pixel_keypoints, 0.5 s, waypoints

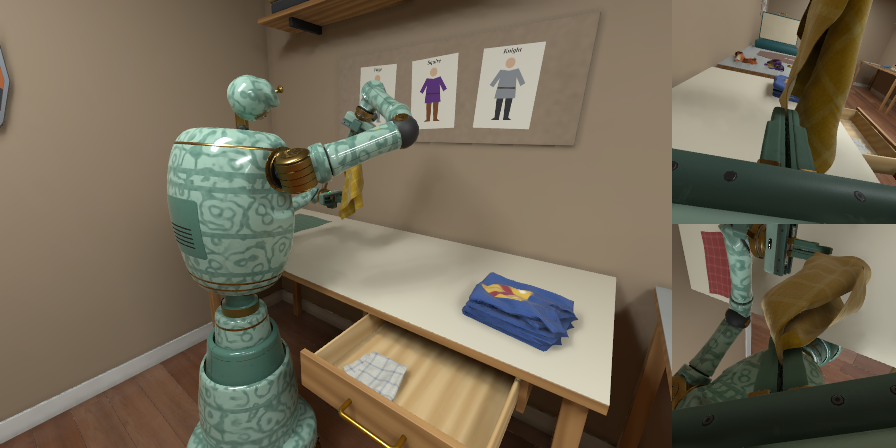R 43 -286 1207, -42 77 48, 84 53 -12, 2. L 52 -97 1347, 74 20 -64, -67 24 -70, 2. Base. Camera 1320, -1 -96 -29

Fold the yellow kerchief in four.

R522342496510387492513389494 L483444498503461513504460507 B500500500
